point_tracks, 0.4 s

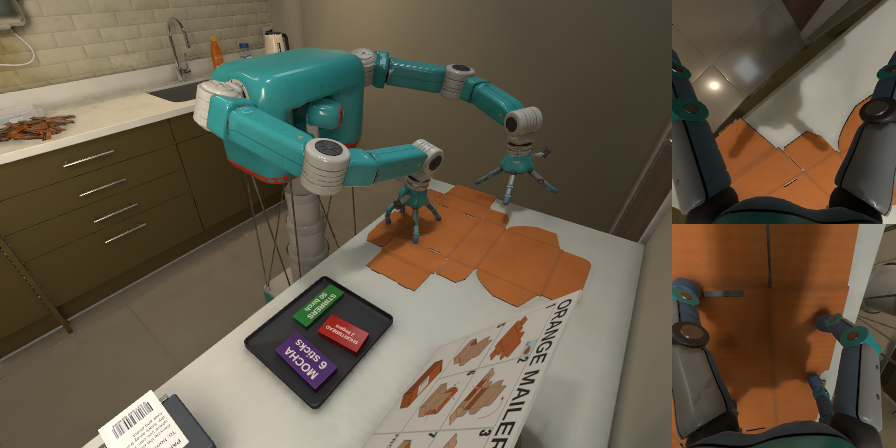R 206 -9 980, -8 75 66, -7 -66 75, 126, tips 0 -95 109, 52 0 123, 0 51 123, -95 0 109. L 534 -95 1010, 15 84 52, 82 19 -55, 126, tips 0 105 99, 104 0 100, 0 -104 100, -104 0 100. Base. Camera 1377, -3 -81 -58
0: (415.2, 186.2, 0.901)
1: (411.4, 237.1, 0.926)
2: (400.1, 204.4, 1.035)
3: (0.000, -0.095, 0.109)
4: (0.052, 0.000, 0.123)
5: (0.000, 0.051, 0.123)
6: (-0.095, 0.000, 0.109)
10: (517.2, 153.7, 0.948)
11: (539.7, 194.9, 0.970)
12: (486.2, 188.1, 1.050)
13: (0.000, 0.105, 0.099)
14: (0.104, 0.000, 0.100)
15: (0.000, -0.104, 0.100)
16: (-0.104, 0.000, 0.100)
base: (0.000, 0.000, 0.000)

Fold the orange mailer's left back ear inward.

0: (405.1, 188.1, 0.906)
1: (401.4, 237.5, 0.934)
2: (391.8, 207.0, 1.035)
3: (0.000, -0.087, 0.113)
4: (0.051, 0.000, 0.123)
6: (-0.095, 0.000, 0.110)
14: (0.105, 0.000, 0.099)
15: (0.000, -0.105, 0.099)
16: (-0.105, 0.000, 0.099)
base: (0.000, 0.000, 0.001)
